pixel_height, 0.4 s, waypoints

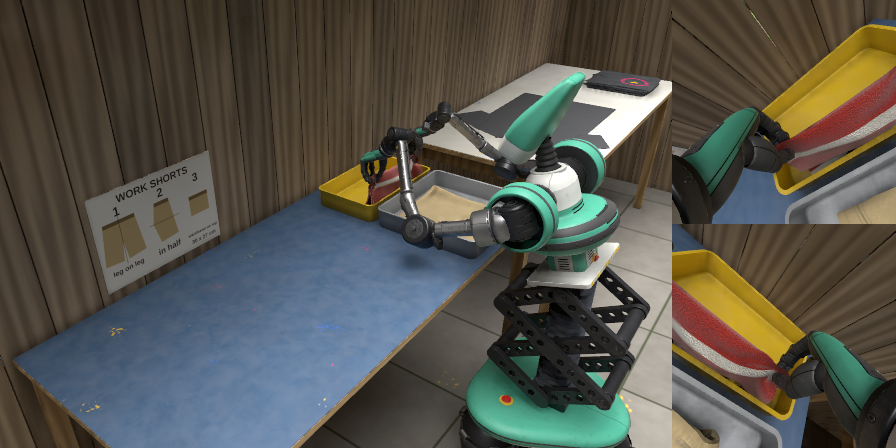R 262 903 2072, -3 100 2, -83 -4 56, 3, tips 19 37 124, 20 57 125, 8 54 127, -12 49 122, -27 49 109. L 113 900 1890, -2 100 2, 74 3 -67, 2, tips 17 -38 124, 22 -55 126, 3 -55 125, -13 -49 122, -27 -50 109. Base. Camera 1035, -1 50 87, 100 3 0

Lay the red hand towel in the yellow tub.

R393162088490500486497t502538479i500478490m497485493r500499500l500500500 L356183091488500488498t504460478i498525488m501512494r500501499l500500500 B500500500
